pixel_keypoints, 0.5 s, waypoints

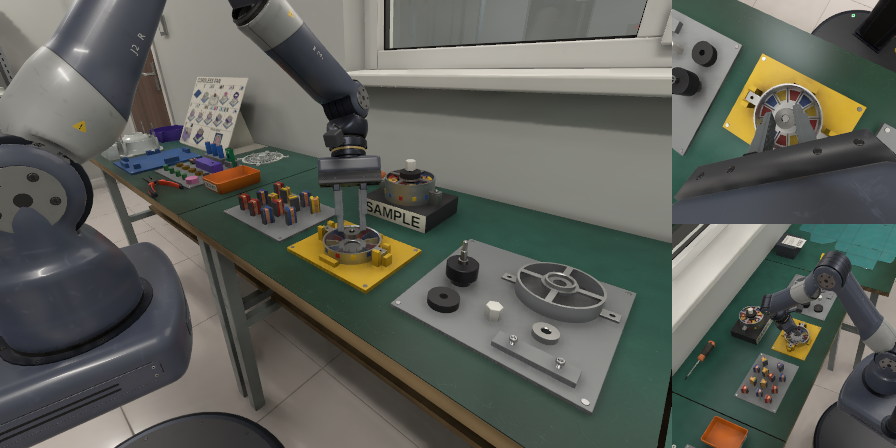R 28 2 623, 4 100 -5, -100 4 3, 28. Base. Camera 343, -6 -89 -45

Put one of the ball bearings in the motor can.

R512417514527513514503514514
